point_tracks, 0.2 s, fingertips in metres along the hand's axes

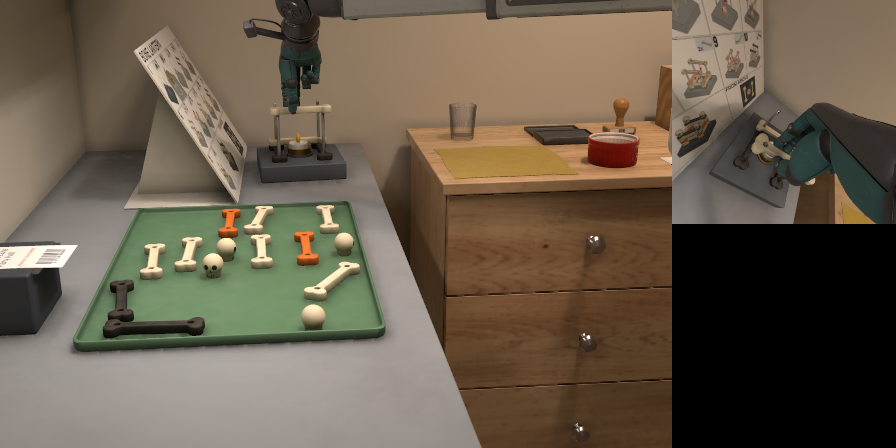R -82 -221 1605, 0 95 31, -8 -31 95, 9, tips 14 34 122, 24 58 122, 6 59 123, -8 28 64, -17 31 56. Base. Camera 431, -2 -95 -31
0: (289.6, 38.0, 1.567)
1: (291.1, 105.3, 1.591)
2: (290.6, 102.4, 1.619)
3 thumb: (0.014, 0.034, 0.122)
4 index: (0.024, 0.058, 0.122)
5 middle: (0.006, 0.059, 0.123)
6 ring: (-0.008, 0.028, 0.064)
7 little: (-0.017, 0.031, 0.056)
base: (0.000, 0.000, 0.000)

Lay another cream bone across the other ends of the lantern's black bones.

0: (290.1, 51.4, 1.574)
1: (291.6, 117.7, 1.603)
2: (291.2, 115.6, 1.621)
3 thumb: (0.016, 0.043, 0.119)
4 index: (0.022, 0.053, 0.120)
5 middle: (0.006, 0.054, 0.121)
6 ring: (-0.008, 0.028, 0.063)
7 little: (-0.017, 0.031, 0.057)
